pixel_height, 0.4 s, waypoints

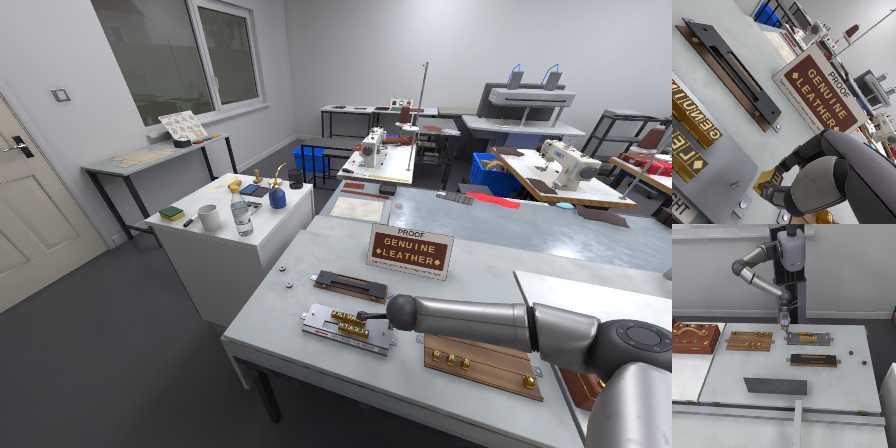R 153 588 385, 0 100 0, 31 0 95, 5, tips 13 26 105, 13 50 106, 5 37 53, -8 34 48. Base. Camera 672, 0 57 82, 100 0 0

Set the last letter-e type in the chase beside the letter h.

R343314080500500500495t501512497i502490496m500500499r500501499
